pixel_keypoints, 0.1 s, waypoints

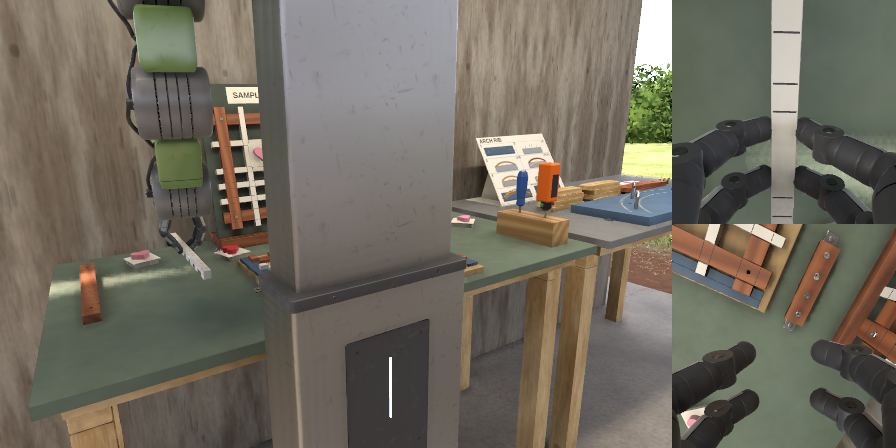R 118 -217 1325, 3 97 24, -82 -11 55, 35, tips 18 -25 146, 18 25 146, -18 25 146, -18 -26 146. L -369 53 1064, 1 97 23, -86 13 -49, 10, tips 18 13 146, 18 -13 146, -18 -13 145, -18 13 145. Base. Camera 1210, -3 -97 -24

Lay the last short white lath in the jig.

R538331500545392502531392498t500500500i500500500m500500500r500500500 L394457500394531504402528499t500481490i500527485m500527486r500473485 B500500500
